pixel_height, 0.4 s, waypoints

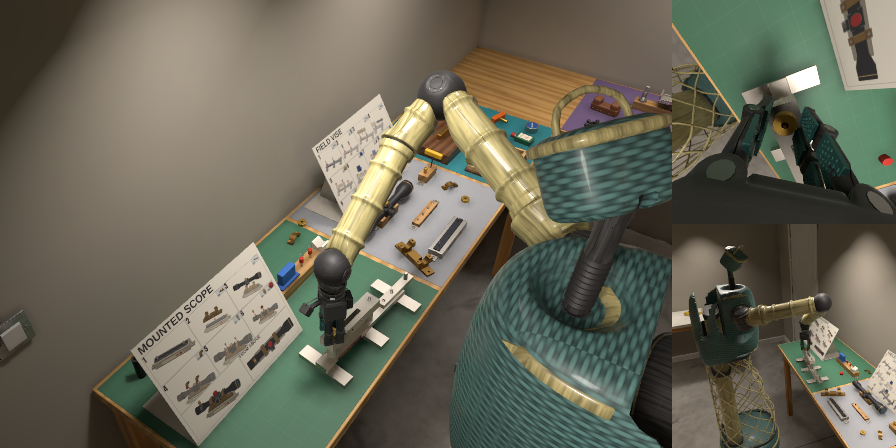R -1 1211 952, 0 100 0, -24 0 97, 37. Base. Camera 1347, 1 66 75, 100 -1 0

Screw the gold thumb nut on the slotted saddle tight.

R331330136500457500500 B500500500
